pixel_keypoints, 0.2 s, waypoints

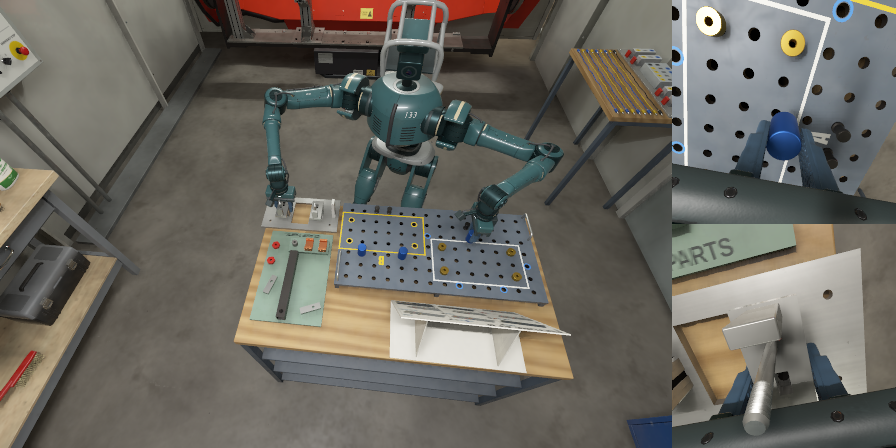R -215 -65 1350, 3 58 81, -99 -7 8, 45. L 486 39 1143, 3 58 82, 11 -81 57, 31. Base. Camera 1915, -3 -57 -82

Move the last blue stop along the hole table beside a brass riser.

R443447498455475499443475499 L615473525606499515606507531 B500500500
